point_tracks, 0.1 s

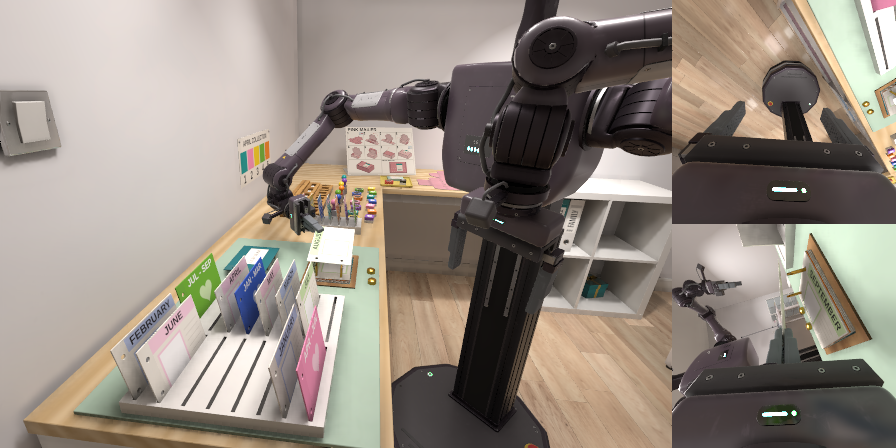R -48 18 958, 62 48 -63, -3 81 59, 1. L 221 79 484, 3 86 52, -61 -39 69, 110. Base. Camera 465, 3 -93 -36
0: (294.7, 210.1, 1.033)
1: (317.9, 226.4, 0.951)
2: (317.8, 232.4, 0.964)
10: (510.1, 203.9, 0.422)
11: (451.7, 257.6, 0.529)
12: (537.1, 304.1, 0.439)
base: (0.000, 0.000, 0.000)

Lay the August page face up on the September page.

0: (295.2, 211.3, 1.035)
1: (318.1, 227.9, 0.953)
2: (318.1, 233.6, 0.965)
10: (510.5, 203.7, 0.422)
11: (451.9, 257.3, 0.529)
12: (537.3, 303.9, 0.439)
